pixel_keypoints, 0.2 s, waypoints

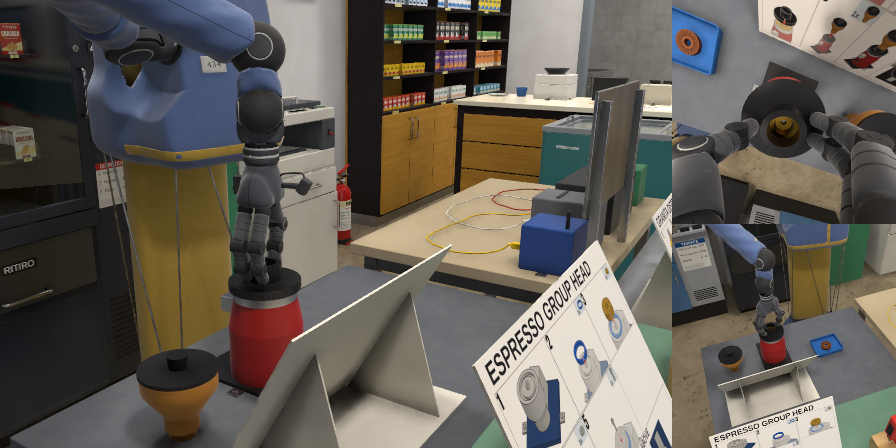R -124 69 1131, -1 96 28, -28 27 -92, 66, tips 0 -45 176, 15 43 178, -15 43 178. Base. Camera 588, 0 -96 -28

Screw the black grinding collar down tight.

R426458500436547498419569503t500504500i500496500m500496500 B500500500
